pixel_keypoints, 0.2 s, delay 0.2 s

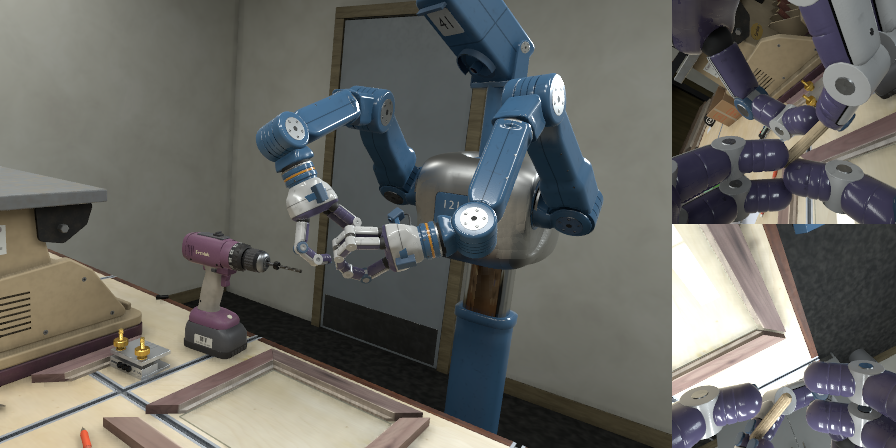R 3 62 888, 41 91 1, 77 -36 53, 22, tips 0 -20 130, 12 19 131, -12 19 131. L -3 64 849, -96 23 15, 27 69 67, 0, tips 0 9 129, 12 -6 130, -12 -3 129. Camera 475, 8 -98 -19

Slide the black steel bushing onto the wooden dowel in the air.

R470443523487541522507526525t500500500i500500500m500501500 L567532500499562502496548498t500498498i500502498m500500500
